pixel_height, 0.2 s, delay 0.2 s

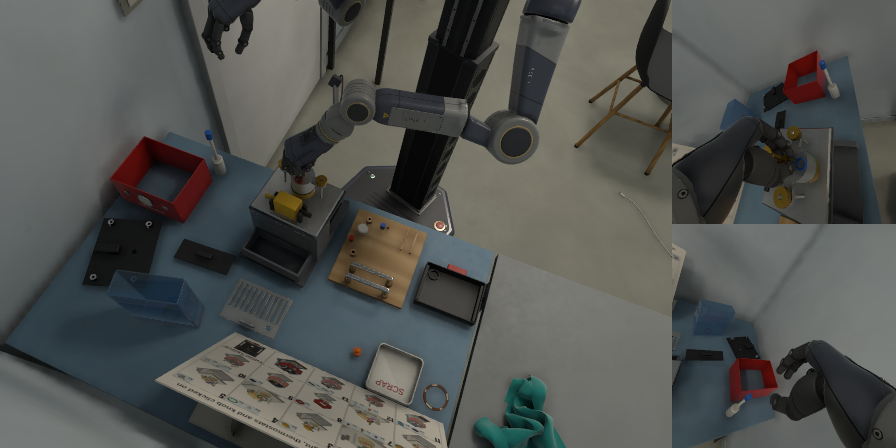R -205 657 780, -22 97 -14, -81 -26 -52, 29, tips 15 24 124, 24 69 126, 7 69 125, -10 40 66, -21 39 60. L -46 835 605, 1 100 0, 99 -1 16, 5, tips 17 -37 124, 24 -55 125, 6 -59 125, -10 -40 62, -21 -40 56. Base. Camera 1068, 3 88 48, 100 -4 0

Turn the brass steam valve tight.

R228049411500500500499t500500500i500501499m500500500r500500500l500500500 L302167233501583501495t499490496i499504499m500506498r500499496l500500497 B500500500
